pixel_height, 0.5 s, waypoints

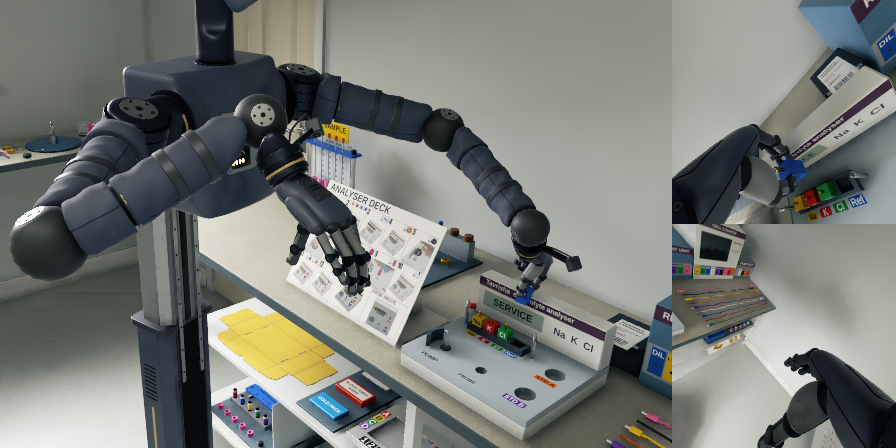R 1 435 876, 0 100 0, 83 0 -56, 96, tips 15 -12 123, 21 106 124, 4 106 125, -13 107 122, -28 104 102. L 433 710 1356, -20 96 20, -67 1 -74, 17, tips 15 -30 124, 24 -61 125, 6 -62 125, -10 -42 56, -22 -42 51. Base. Camera 894, 1 39 92, 100 -3 0

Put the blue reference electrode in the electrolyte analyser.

R326268459 L520327108500513499485t502480493i498511496m500509496r500500500l501501500 B500500500
